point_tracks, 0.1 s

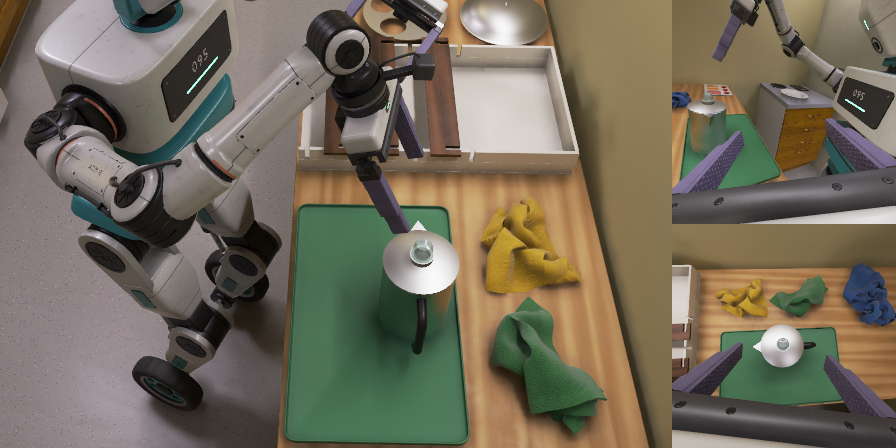R 100 -53 1016, 38 61 70, -21 79 -58, 128. L 62 -306 1282, -54 77 -34, -82 -57 -1, 128. Camera 1146, 0 -59 -81
0: (377.2, 125.6, 0.932)
1: (413.3, 147.2, 1.058)
2: (397.3, 226.9, 0.973)
10: (403.9, 6.2, 1.323)
11: (335.9, 27.7, 1.282)
12: (404.1, 75.2, 1.282)

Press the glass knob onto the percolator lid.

done
